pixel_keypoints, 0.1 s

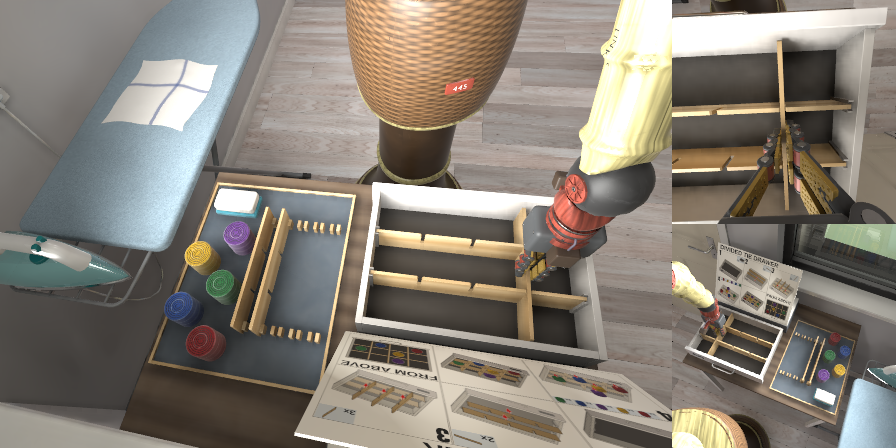R 343 82 674, 11 47 88, 98 11 -18, 5. Camera 728, -11 -47 -87

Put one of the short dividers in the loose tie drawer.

R715523500677564502700569498
